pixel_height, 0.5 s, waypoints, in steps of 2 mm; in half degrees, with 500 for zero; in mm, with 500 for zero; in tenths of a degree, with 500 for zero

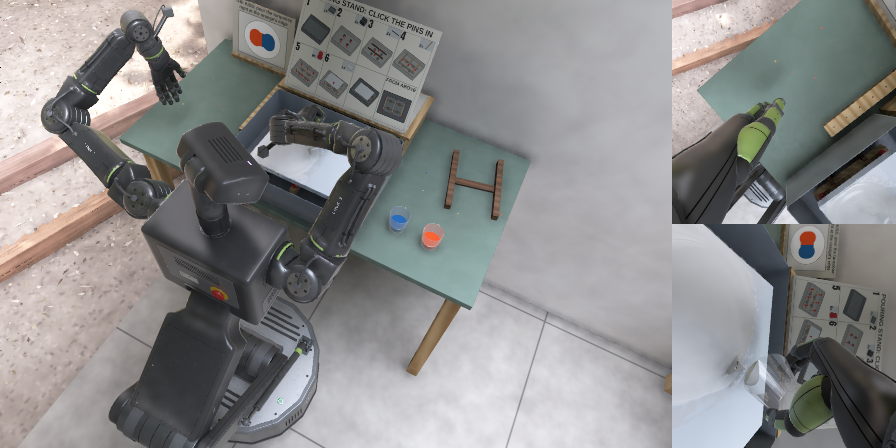R 20 1046 985, 68 71 16, -24 1 97, 46, tips 15 15 124, 24 76 125, 6 77 125, -10 43 56, -22 41 51. L -347 990 1081, 74 61 -28, 49 -77 -41, 28, tips 56 -103 74, 27 -143 97, 4 -150 106, -17 -145 98, -40 -123 85. Base. Camera 2002, 5 84 55, 100 -6 0

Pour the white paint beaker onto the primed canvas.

R316127492511488464485t501518497i499491499m500492498r500500500l500500500 L192089506500500500501t500500500i499501500m500497496r500500500l500500500 B500500500
